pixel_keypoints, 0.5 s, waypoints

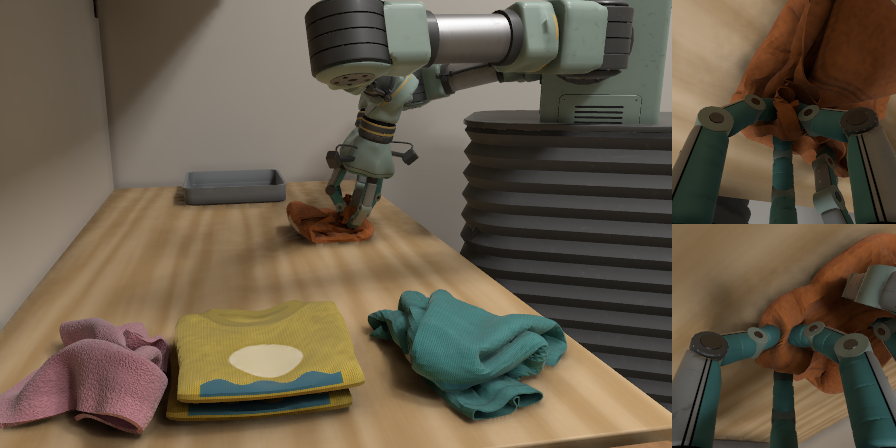R 28 -31 1176, -24 97 -1, -75 -19 -63, 6, tips 0 -12 144, 9 5 144, -9 4 144. L 27 -10 1094, -25 90 37, -94 -31 13, 6, tips 0 11 143, 11 -2 143, -9 -7 143. Base. Camera 289, 0 -97 -24

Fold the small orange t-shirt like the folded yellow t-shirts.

R534382504529477509512471499t500491503i509505502m491506502 L540396495510487498534497496t500512504i508491504m490496504 B500500500
